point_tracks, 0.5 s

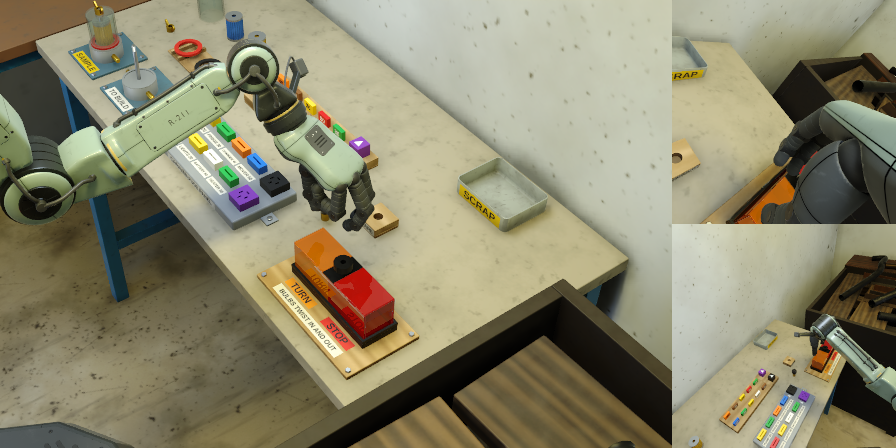R -2 -23 1516, 0 72 70, 84 37 -39, 44, tips 19 25 148, 31 87 150, 8 88 150, -13 48 79. Base. Camera 1182, 0 -71 -70
0: (333.4, 147.7, 1.432)
1: (316.4, 200.6, 1.528)
2: (351.6, 215.9, 1.504)
3: (0.019, 0.025, 0.148)
4: (0.031, 0.087, 0.150)
5: (0.008, 0.088, 0.150)
6: (-0.013, 0.048, 0.079)
base: (0.000, 0.000, 0.000)

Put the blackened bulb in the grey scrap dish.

0: (322.4, 114.2, 1.524)
1: (304.6, 169.3, 1.615)
2: (342.6, 175.9, 1.603)
3: (0.019, 0.024, 0.148)
